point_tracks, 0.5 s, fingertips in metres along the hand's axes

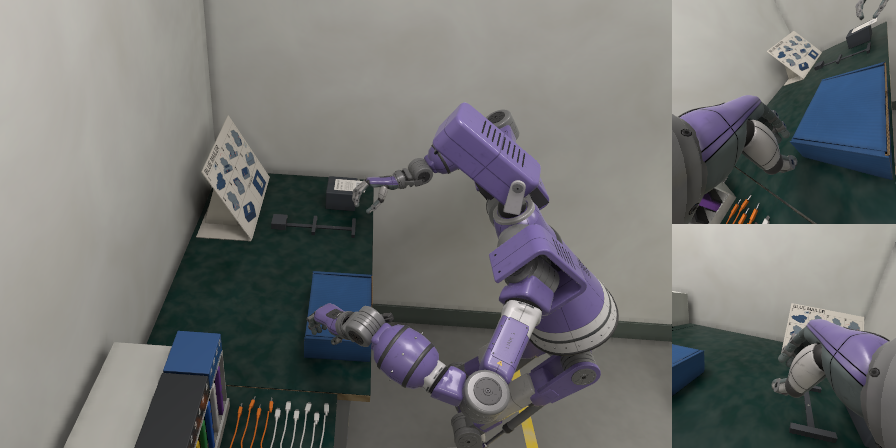R 91 -58 2032, -51 85 12, -86 -50 -14, 29, tips 15 25 124, 21 69 125, 4 69 125, -13 70 122. L -19 279 1571, -17 65 74, 61 66 -44, 31, tips 16 -24 124, 21 -70 126, 4 -70 125, -12 -71 122. Base. Camera 2065, 4 -81 -58
0: (381.5, 174.2, 2.018)
1: (368.8, 209.2, 2.035)
2: (356.2, 201.8, 2.029)
3 thumb: (0.015, 0.025, 0.124)
4 index: (0.021, 0.069, 0.125)
5 middle: (0.004, 0.069, 0.125)
6 ring: (-0.013, 0.070, 0.122)
10: (335.4, 306.9, 1.482)
11: (333.6, 340.1, 1.560)
12: (321.5, 325.2, 1.583)
13 thumb: (0.016, -0.024, 0.124)
14 index: (0.021, -0.070, 0.126)
15 middle: (0.004, -0.070, 0.125)
16 ring: (-0.012, -0.071, 0.122)
base: (0.000, 0.000, 0.000)

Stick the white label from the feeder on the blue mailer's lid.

0: (406.7, 172.4, 2.131)
1: (382.4, 196.9, 2.171)
2: (374.4, 185.6, 2.164)
6 ring: (-0.013, 0.069, 0.122)
10: (334.6, 297.7, 1.506)
11: (337.8, 339.1, 1.558)
12: (327.2, 326.4, 1.593)
13 thumb: (0.015, -0.024, 0.124)
15 middle: (0.004, -0.069, 0.124)
